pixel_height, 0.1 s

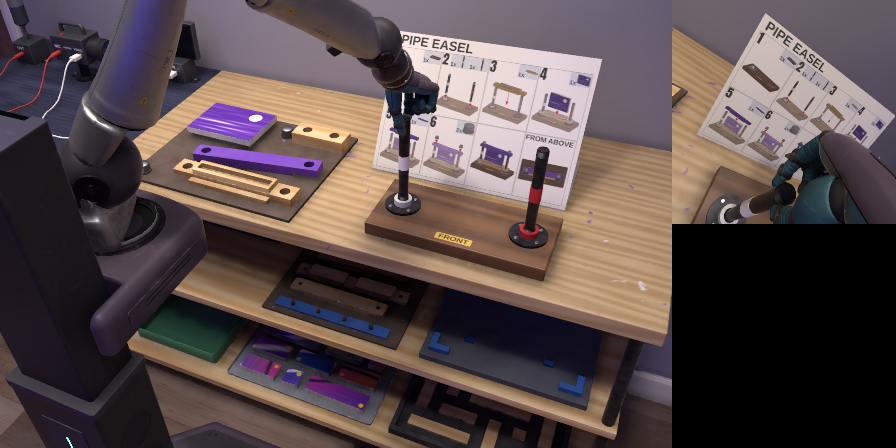R 98 632 1061, 0 100 0, 59 0 81, 6, tips 10 31 125, 21 60 126, 6 45 69, -10 42 62, -22 40 56. Base. Camera 847, -3 63 78, 100 4 0

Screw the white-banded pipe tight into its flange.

R403124215500500500494t509516495i498486494m500500499l500500500 B500500500
